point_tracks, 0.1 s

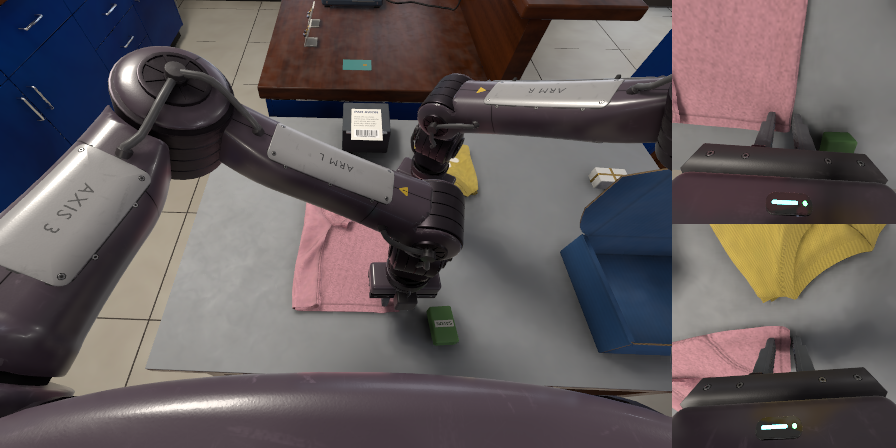R 179 -36 724, 0 54 84, 85 44 -28, 24. L 112 146 608, 0 54 84, 100 0 0, 24. Base. Head 0 57. Camera 606, 0 -54 -84
0: (425.6, 172.3, 0.623)
1: (403.9, 203.3, 0.730)
2: (421.7, 211.5, 0.718)
10: (404.6, 273.7, 0.507)
11: (404.1, 298.6, 0.609)
12: (381.5, 298.6, 0.608)
base: (0.000, 0.000, 0.000)
head: (-0.001, 1.000)

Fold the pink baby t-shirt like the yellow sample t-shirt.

0: (425.9, 172.6, 0.624)
1: (405.6, 204.2, 0.730)
2: (420.6, 211.1, 0.720)
10: (403.9, 273.7, 0.508)
11: (402.5, 298.6, 0.609)
12: (383.0, 298.6, 0.609)
